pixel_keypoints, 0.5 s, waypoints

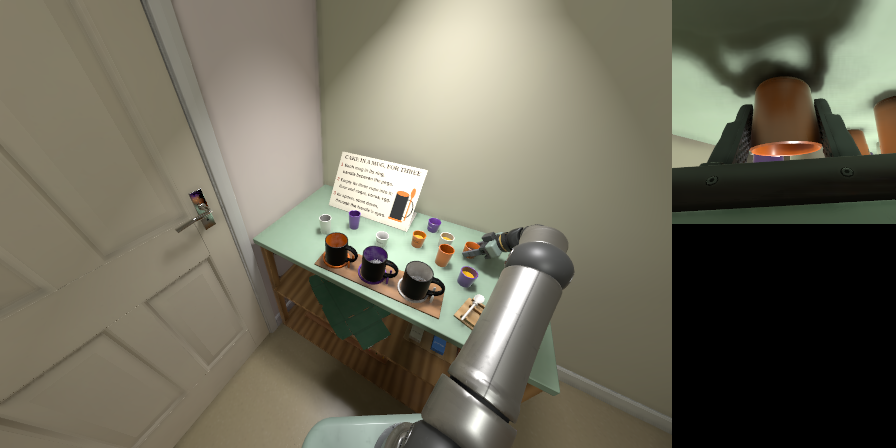R 533 105 894, -43 30 85, -74 42 -52, 51. Camera 668, 0 -78 -63

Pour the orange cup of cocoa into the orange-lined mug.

R660501446629511445625524445
